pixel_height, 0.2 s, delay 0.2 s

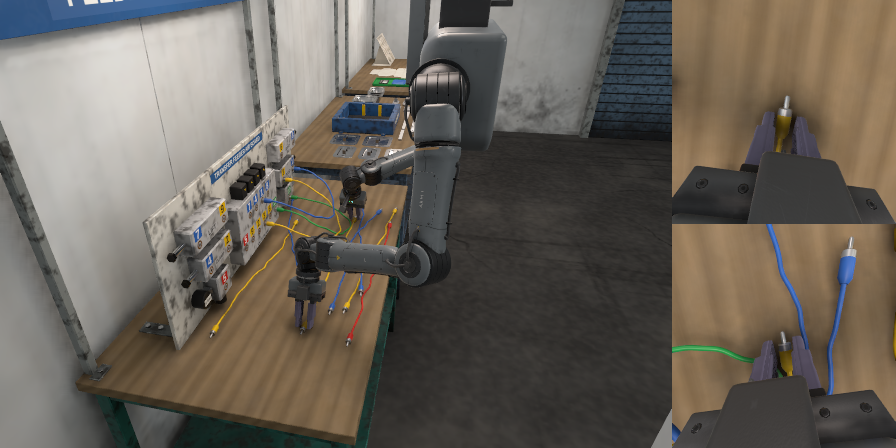R 60 846 1553, 10 93 36, 97 0 -26, 21. L -103 854 948, -10 93 -36, -96 0 27, 23. Base. Camera 871, -1 49 87, 100 2 0

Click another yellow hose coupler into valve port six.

R354216017500500500500 L304322016500500500477 B500500500
